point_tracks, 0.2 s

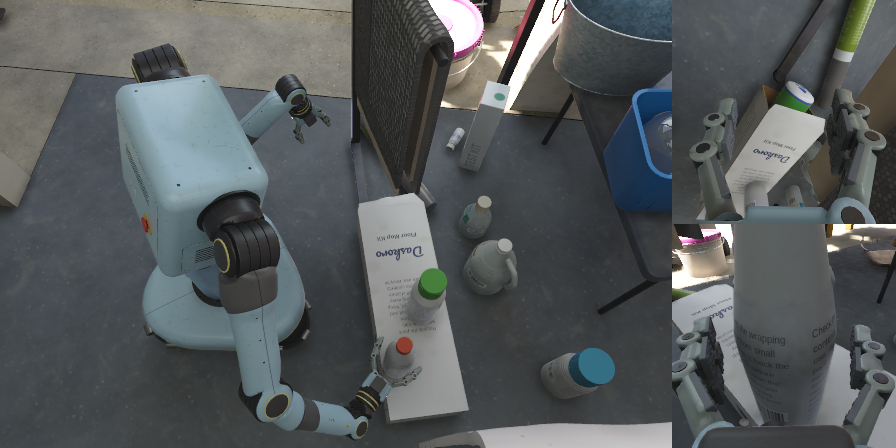R 178 353 1402, 60 -67 43, 79 55 -27, 104. L -70 -289 1591, 23 31 92, 77 -64 3, 79. Camera 1773, -3 -41 -91
0: (375.1, 387.2, 1.350)
1: (381.6, 338.2, 1.419)
2: (419.0, 365.9, 1.386)
10: (301.5, 110.3, 1.480)
11: (324.8, 120.0, 1.592)
12: (300.4, 140.3, 1.589)

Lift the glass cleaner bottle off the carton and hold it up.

0: (375.8, 386.2, 1.352)
1: (382.2, 337.2, 1.421)
2: (419.7, 364.9, 1.387)
10: (301.5, 110.4, 1.480)
11: (324.8, 120.1, 1.592)
12: (300.4, 140.4, 1.590)
